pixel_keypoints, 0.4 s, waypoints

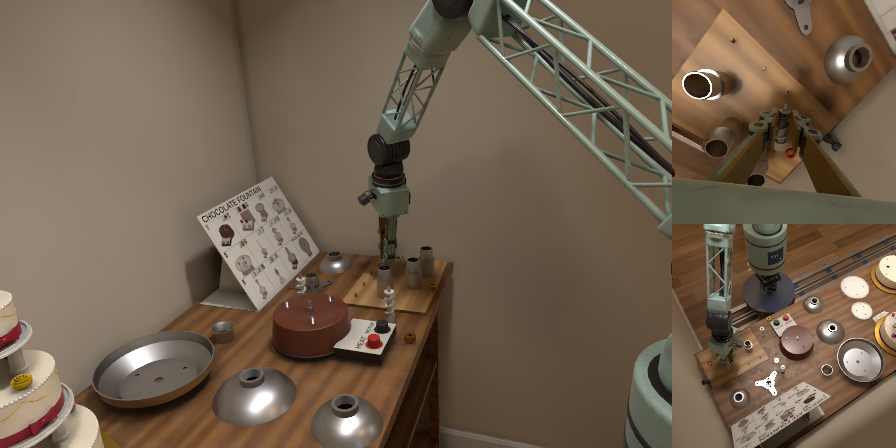R 150 96 1495, 4 88 48, -22 -46 86, 22. Camera 665, -7 -94 -33

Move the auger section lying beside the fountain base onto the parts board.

R550504504552561508548552502
